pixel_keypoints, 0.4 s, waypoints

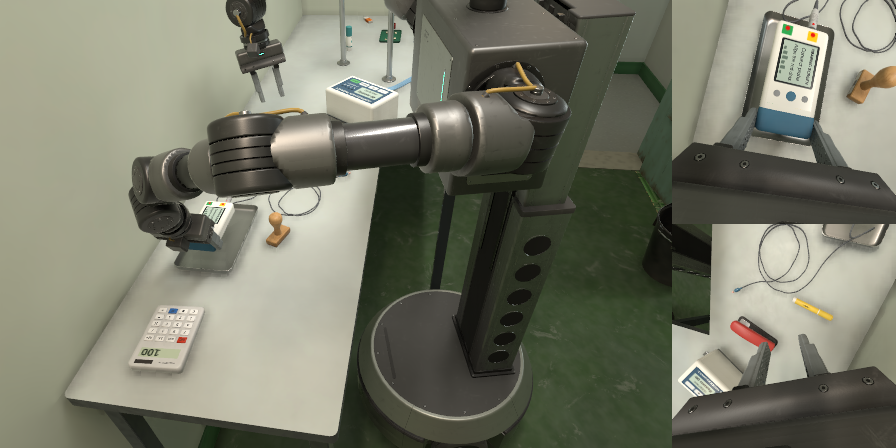R -165 -332 1184, 20 80 57, -94 32 -13, 40. L -292 39 998, 11 34 94, 99 8 -14, 70. Base. Camera 750, -4 -74 -67

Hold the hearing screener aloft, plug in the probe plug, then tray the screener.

R421234500 L345510521385539520351535518 B500500500
